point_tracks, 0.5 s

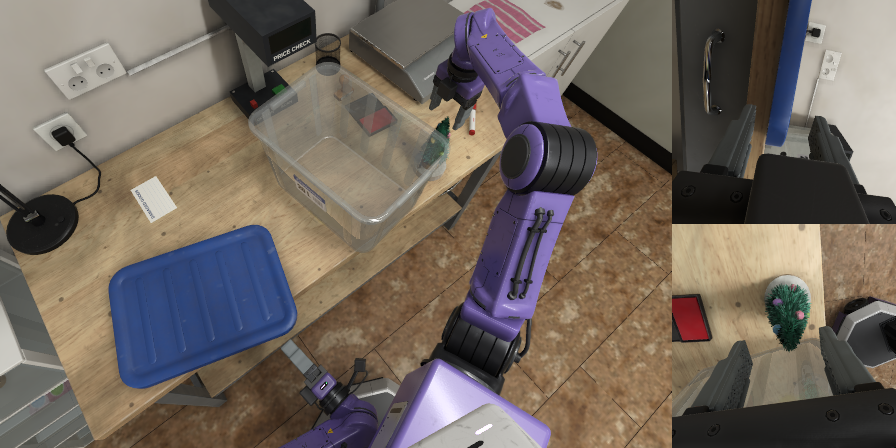R 259 -258 899, 0 43 90, 62 70 -34, 66. L -100 280 856, -71 -63 31, 0 -44 -90, 54. Camera 905, 0 -44 -90
0: (461.1, 71.8, 0.790)
1: (432.9, 101.3, 0.913)
2: (459.5, 123.7, 0.884)
10: (327.7, 390.8, 0.818)
11: (288.0, 346.6, 0.822)
12: (291.5, 351.5, 0.889)

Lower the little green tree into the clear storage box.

0: (454.6, 94.1, 0.841)
1: (430.0, 121.2, 0.961)
2: (451.9, 139.6, 0.936)
10: (327.3, 390.2, 0.819)
11: (287.7, 346.0, 0.824)
12: (291.2, 351.1, 0.890)
